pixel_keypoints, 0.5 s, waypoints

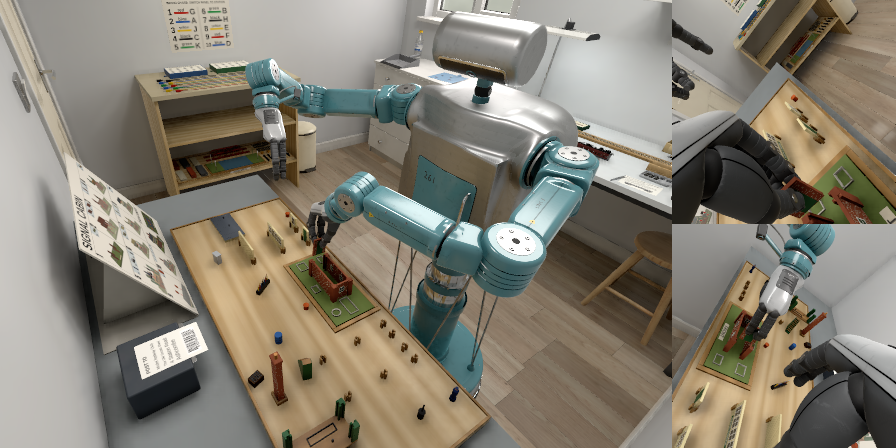R -150 -155 958, -4 81 59, 23 58 -78, 96, tips 15 -12 123, 21 106 124, 4 106 125. L -35 40 886, -16 81 57, 54 55 -63, 0, tips 14 -40 124, 21 -54 125, 3 -54 126. Base. Camera 680, 4 -81 -59

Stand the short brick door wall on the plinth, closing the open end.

R439342500 L491462510487530505483524506t501487495i500507497m501506498 B501500500
